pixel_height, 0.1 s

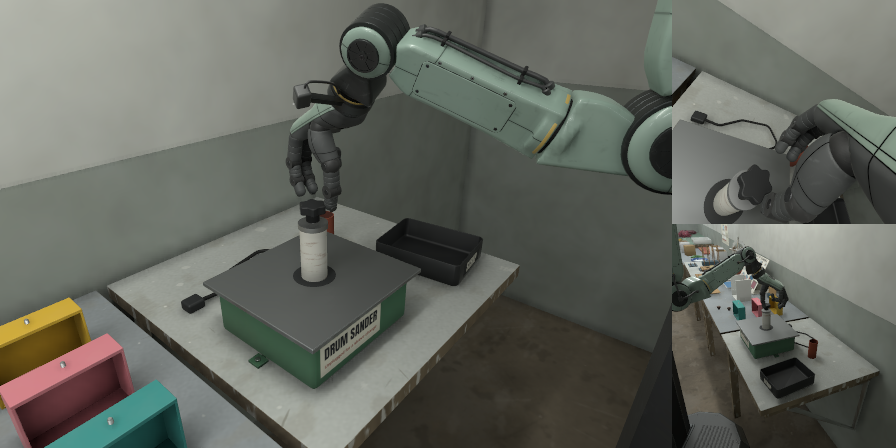R -34 268 679, 0 100 -1, -52 0 86, 57, tips 19 13 149, 31 89 150, 8 89 149, -13 49 80. Base. Camera 404, 0 43 90, 100 0 0

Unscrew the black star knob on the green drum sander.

R303187136501517499489t498512499i499501500r500501499 B500500500
